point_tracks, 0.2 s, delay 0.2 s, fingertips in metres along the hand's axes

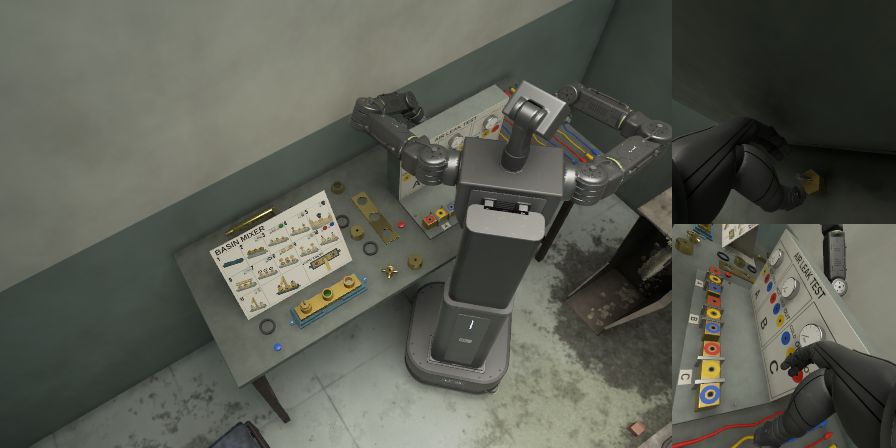R 691 -337 1889, 8 52 85, -98 -13 18, 70, tips 12 -2 105, 20 80 105, 5 80 105, -8 34 56, -18 33 49. L 356 -330 2058, 8 52 85, -98 -14 17, 39, tips 12 -14 104, 20 -65 106, 5 -65 105, -8 -34 56, -18 -33 50. Base. Camera 1692, -8 -52 -85
0: (536.0, 105.1, 1.787)
1: (541.1, 130.2, 1.881)
2: (514.9, 127.8, 1.897)
3 thumb: (0.012, -0.002, 0.105)
4 index: (0.020, 0.080, 0.105)
5 middle: (0.005, 0.080, 0.105)
6 ring: (-0.008, 0.034, 0.056)
7 little: (-0.018, 0.033, 0.049)
10: (428.5, 117.2, 1.956)
11: (418.7, 137.5, 2.063)
12: (433.8, 139.2, 2.053)
13 thumb: (0.012, -0.014, 0.104)
14 index: (0.020, -0.065, 0.106)
15 middle: (0.005, -0.065, 0.105)
16 ring: (-0.008, -0.034, 0.056)
17 little: (-0.018, -0.033, 0.050)
base: (0.000, 0.000, 0.000)

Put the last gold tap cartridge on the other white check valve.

0: (535.9, 105.1, 1.787)
1: (541.1, 130.2, 1.881)
2: (514.8, 127.7, 1.897)
3 thumb: (0.012, -0.003, 0.104)
5 middle: (0.005, 0.081, 0.105)
10: (428.4, 121.5, 1.978)
11: (418.6, 141.5, 2.085)
12: (433.5, 143.2, 2.075)
13 thumb: (0.013, -0.013, 0.104)
16 ring: (-0.009, -0.034, 0.056)
17 little: (-0.017, -0.033, 0.050)
